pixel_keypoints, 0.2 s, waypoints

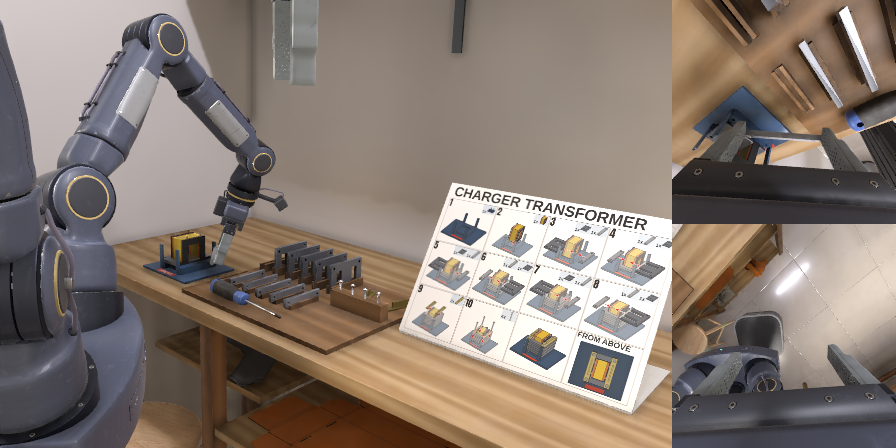R -40 -141 599, -3 97 25, 20 25 -95, 110. L -251 58 1448, -36 90 25, 8 30 -95, 96. Base. Camera 493, 3 -97 -25

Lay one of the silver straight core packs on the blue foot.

R459100499 L399480496362554516391534506 B500500500
